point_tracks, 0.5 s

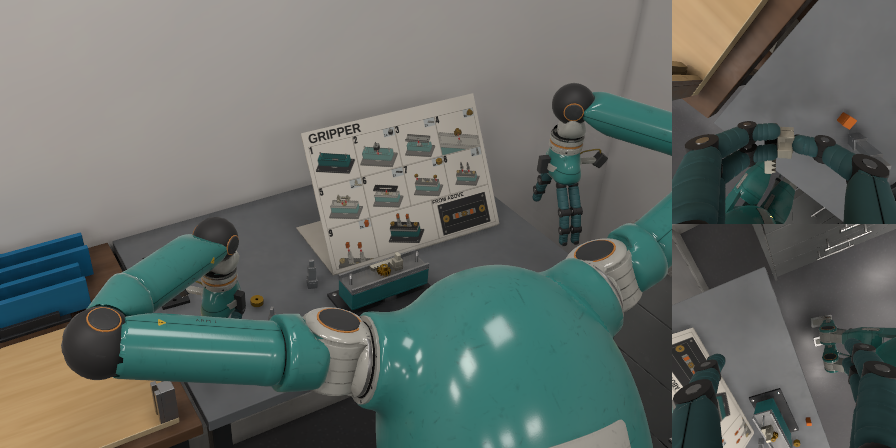R 415 -17 1545, 0 82 57, 20 56 -81, 126, tips 0 -75 146, 12 74 147, -12 74 147. L -193 215 1425, -1 82 58, 34 -54 77, 10, tips 0 16 129, 12 -12 131, -12 -12 130. Base. Camera 1060, 0 -82 -57
0: (561.9, 159.7, 1.477)
1: (536.7, 193.9, 1.604)
2: (568.6, 235.9, 1.486)
3: (0.000, -0.075, 0.146)
4: (0.012, 0.074, 0.147)
5: (-0.012, 0.074, 0.147)
10: (220.1, 293.1, 1.356)
11: (229.1, 339.7, 1.437)
12: (221.4, 351.0, 1.413)
13: (0.000, 0.016, 0.129)
14: (0.012, -0.012, 0.131)
15: (-0.012, -0.012, 0.130)
base: (0.000, 0.000, 0.000)

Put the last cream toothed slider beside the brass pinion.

0: (561.9, 159.6, 1.477)
1: (536.7, 193.9, 1.604)
2: (568.6, 235.9, 1.487)
10: (281.3, 245.3, 1.396)
11: (283.5, 295.4, 1.472)
12: (282.9, 302.5, 1.456)
13: (0.000, 0.004, 0.122)
14: (0.012, -0.002, 0.125)
15: (-0.012, -0.002, 0.125)
